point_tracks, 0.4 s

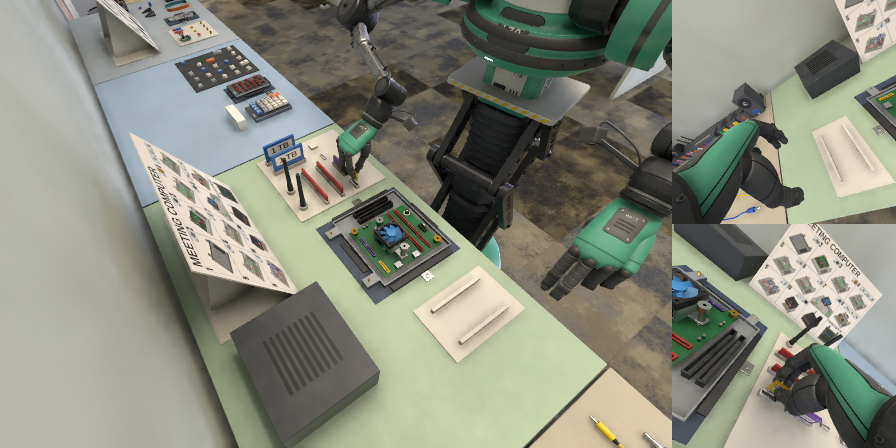R 48 -141 933, -3 65 76, -84 40 -38, 0, tips 15 39 124, 25 53 125, 6 53 125, -10 41 58, -21 41 52. L 361 75 542, 4 61 79, 73 -56 39, 68, tips 15 -5 125, 23 -88 126, 6 -89 126, -10 -40 66, -21 -39 59. Base. Camera 703, -5 -61 -79
0: (355.8, 133.3, 0.842)
1: (355.6, 169.7, 0.936)
2: (349.6, 172.2, 0.929)
3: (0.015, 0.039, 0.124)
4: (0.025, 0.053, 0.125)
5: (0.006, 0.053, 0.125)
6: (-0.010, 0.041, 0.058)
7: (-0.021, 0.041, 0.052)
10: (609.4, 223.9, 0.447)
11: (577.4, 253.8, 0.560)
12: (550.9, 288.0, 0.525)
13: (0.015, -0.005, 0.125)
14: (0.023, -0.088, 0.126)
15: (0.006, -0.089, 0.126)
16: (-0.010, -0.040, 0.066)
17: (-0.021, -0.039, 0.059)
base: (0.000, 0.000, 0.000)

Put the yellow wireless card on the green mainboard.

0: (362.4, 130.6, 0.764)
1: (361.5, 170.5, 0.859)
2: (354.9, 173.3, 0.852)
3: (0.021, 0.080, 0.098)
4: (0.018, 0.033, 0.114)
5: (0.004, 0.031, 0.111)
6: (-0.010, 0.042, 0.056)
10: (609.5, 224.0, 0.447)
11: (577.5, 253.9, 0.559)
12: (551.0, 288.1, 0.525)
